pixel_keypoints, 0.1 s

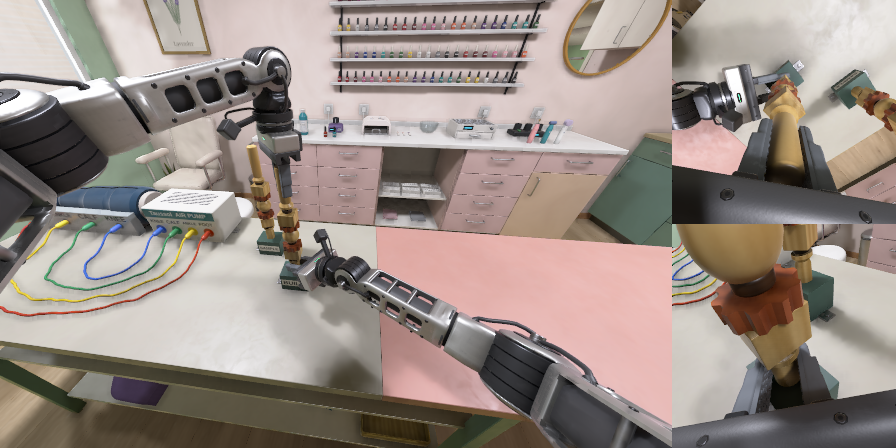R -113 109 616, -71 2 70, 62 -46 64, 24. L -112 -77 482, 0 81 58, -50 -50 70, 25. Base. Head 6 36. Camera 524, 0 -81 -58

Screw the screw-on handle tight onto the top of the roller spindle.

R488566500455561513461555488 L439358500448443484447449516 B500500500
